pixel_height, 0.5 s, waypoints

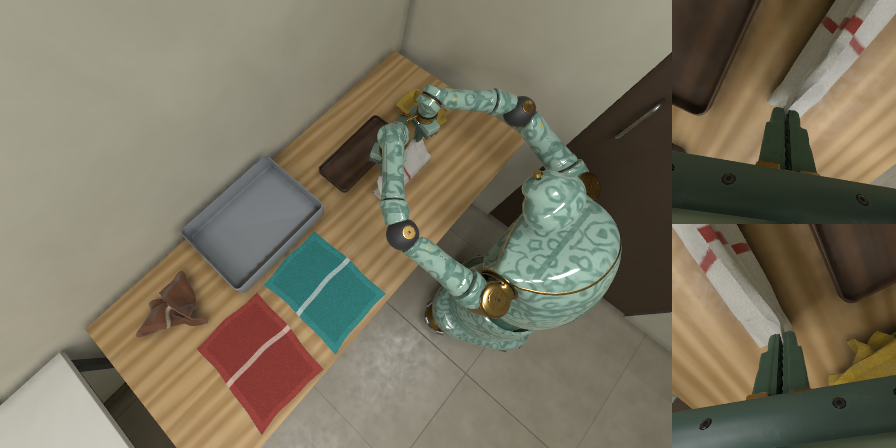R 276 1056 704, 1 100 1, -51 0 86, 2. L 147 1052 563, -1 100 -2, 92 0 -40, 2. Base. Camera 1180, -2 94 33, 100 2 0

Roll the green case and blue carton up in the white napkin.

R409138085500500500498 L376171089500500500498 B500500500
